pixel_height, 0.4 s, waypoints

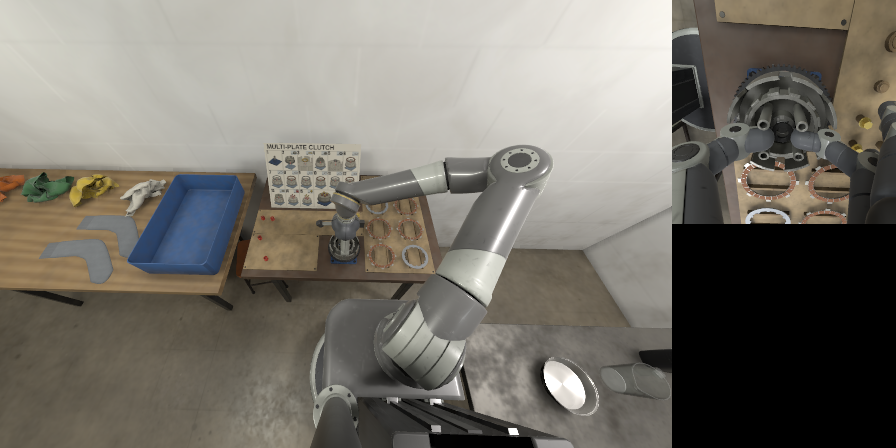R 33 792 430, 0 100 0, 2 0 100, 16, tips 0 -22 158, 30 106 171, 0 17 160, -30 106 171. Camera 875, 0 84 55, 100 0 0

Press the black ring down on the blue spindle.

R343242077500500500485t500502499i500500500m500498499r500500500
